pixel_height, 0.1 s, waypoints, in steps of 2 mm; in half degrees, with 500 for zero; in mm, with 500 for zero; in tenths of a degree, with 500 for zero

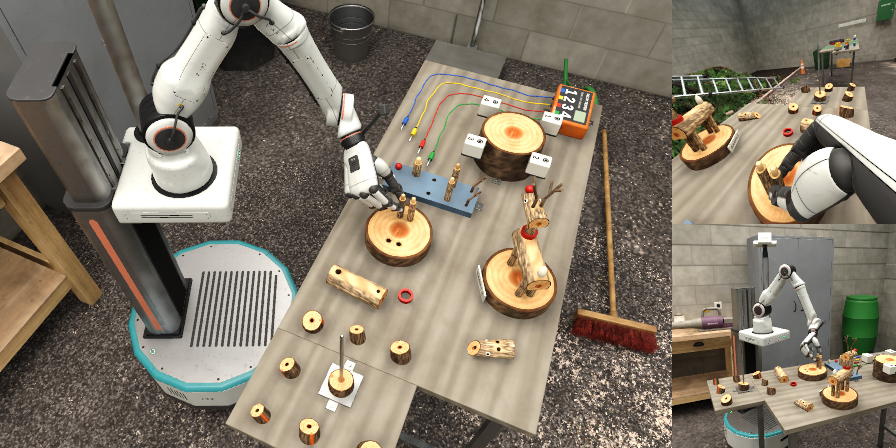R 166 1087 881, 68 71 -16, -25 2 -97, 6, tips 22 45 177, 23 80 179, 9 64 89, -14 61 80, -31 59 73. Base. Camera 2026, 0 80 60, 100 0 0

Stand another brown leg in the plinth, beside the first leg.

R398202469500500500505t500497500i500504500m500500500r500500500l501500500 B500500500
